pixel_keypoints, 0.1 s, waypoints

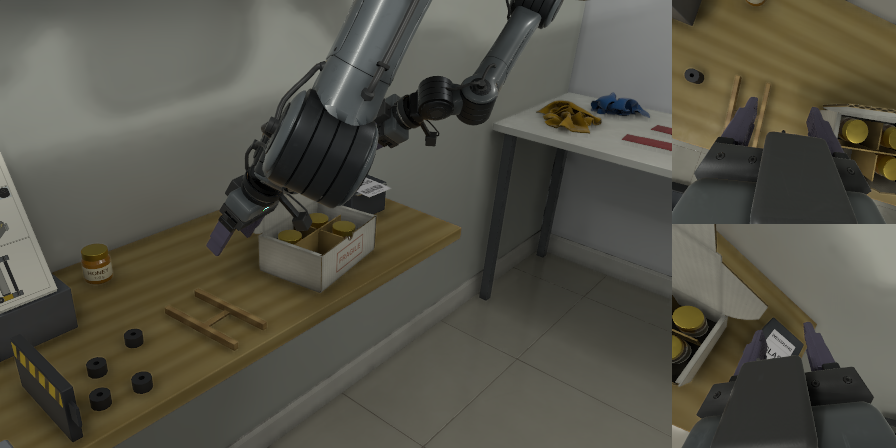R 50 -187 1377, -71 29 64, 5 -89 46, 54. L -185 23 1114, -47 61 63, 54 -37 76, 72. Base. Camera 660, 3 -89 -46

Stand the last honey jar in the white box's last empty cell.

R564338500 L366438506362491505325520505 B500500500
